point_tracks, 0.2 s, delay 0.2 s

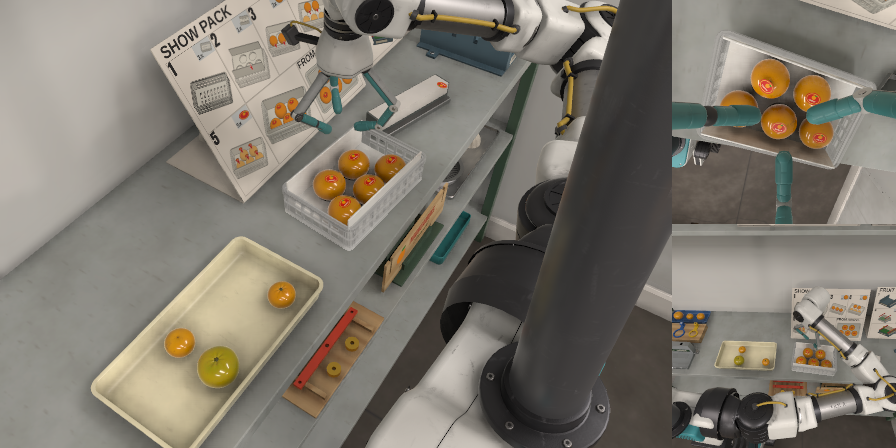R 8 -150 967, -3 58 82, 76 -52 39, 42, tips 0 -27 168, 24 14 169, -24 14 169. Base. Camera 1628, 1 -65 -76
0: (342.3, 74.5, 0.869)
1: (325.1, 140.5, 0.955)
2: (353.8, 123.1, 0.979)
3: (0.000, -0.027, 0.168)
4: (0.024, 0.014, 0.169)
5: (-0.024, 0.014, 0.169)
base: (0.000, 0.000, 0.000)

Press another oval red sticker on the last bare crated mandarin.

0: (338.0, 102.7, 0.885)
1: (325.0, 158.0, 0.980)
2: (342.6, 145.3, 0.996)
3: (0.000, -0.019, 0.168)
4: (0.016, 0.010, 0.168)
5: (-0.016, 0.010, 0.167)
